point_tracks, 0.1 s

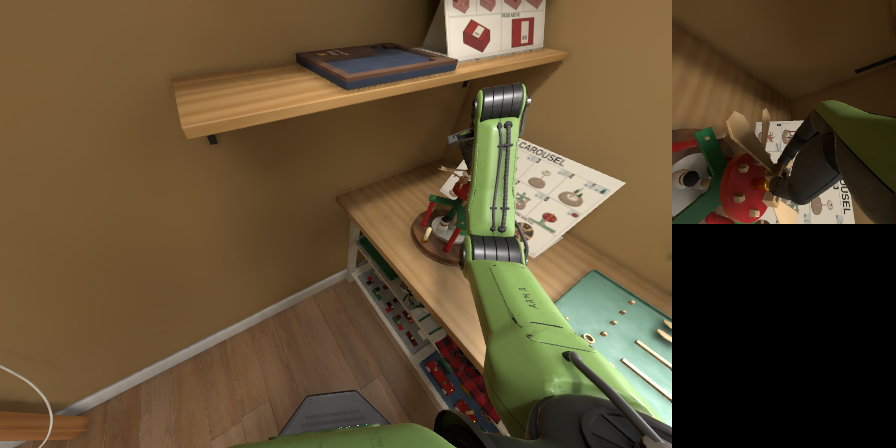R 373 -156 616, 43 67 61, 4 -69 73, 6, tips 15 31 124, 16 60 125, 6 44 69, -10 41 61. Base. Camera 643, 0 -68 -73
0: (468.0, 125.3, 0.542)
1: (472.7, 168.5, 0.606)
2: (468.9, 163.7, 0.625)
3: (0.015, 0.031, 0.124)
4: (0.016, 0.060, 0.125)
5: (0.006, 0.044, 0.069)
6: (-0.010, 0.041, 0.061)
base: (0.000, 0.000, 0.000)

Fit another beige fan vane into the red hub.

0: (468.1, 125.4, 0.544)
1: (472.2, 167.9, 0.610)
2: (469.3, 164.3, 0.625)
3: (0.015, 0.036, 0.123)
4: (0.017, 0.056, 0.125)
5: (0.006, 0.044, 0.068)
base: (-0.002, 0.000, 0.003)
